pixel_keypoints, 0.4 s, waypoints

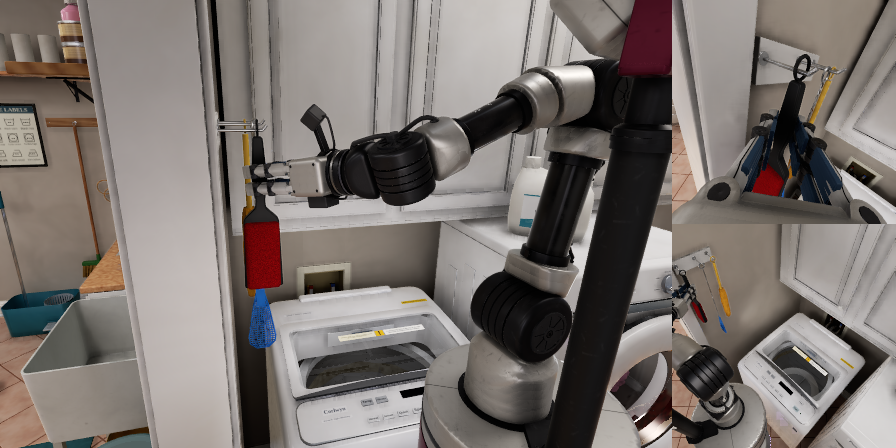R -120 -75 647, -79 -2 61, 60 -24 76, 24. Camera 1802, 1 -95 -30

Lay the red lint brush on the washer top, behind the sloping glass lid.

R514423521452430533459427504
